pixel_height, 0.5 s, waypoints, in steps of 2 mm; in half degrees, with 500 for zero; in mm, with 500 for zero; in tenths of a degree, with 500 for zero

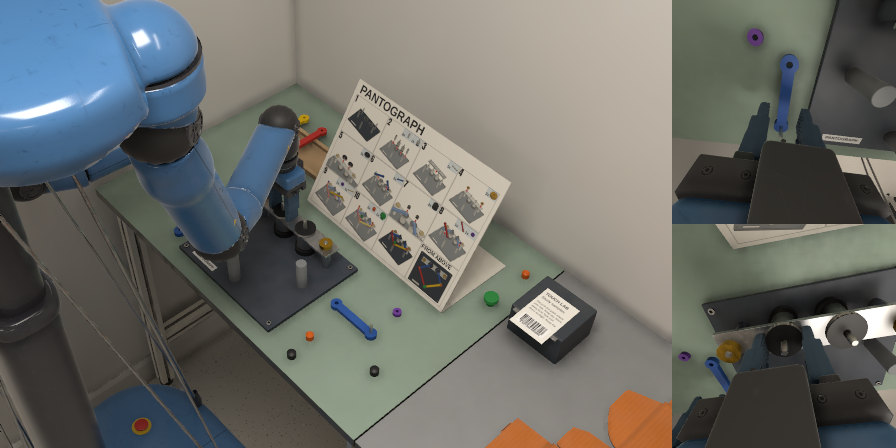R -104 1286 1304, 0 100 0, 67 0 -74, 42. L -295 1303 1341, 0 100 0, 63 0 -77, 34. Base. Camera 2146, 0 72 70, 100 0 0

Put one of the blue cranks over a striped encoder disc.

R283206430500500500514 L194200421 B500500500
